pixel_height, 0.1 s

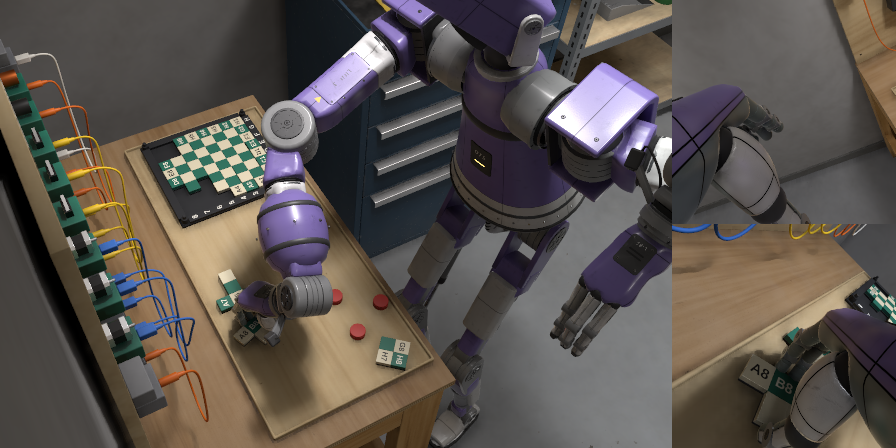R -116 1233 752, -1 100 1, -76 -1 65, 51, tips 15 14 124, 23 79 125, 6 80 125, -10 40 61. L 347 826 538, 0 100 0, 76 0 65, 96, tips 15 12 123, 21 -106 124, 4 -106 125, -13 -107 122. Base. Camera 1260, 2 77 63, 100 -2 0

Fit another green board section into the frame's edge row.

R257322043500500500485t501515498i499491499m500493499r500500497 L589308433
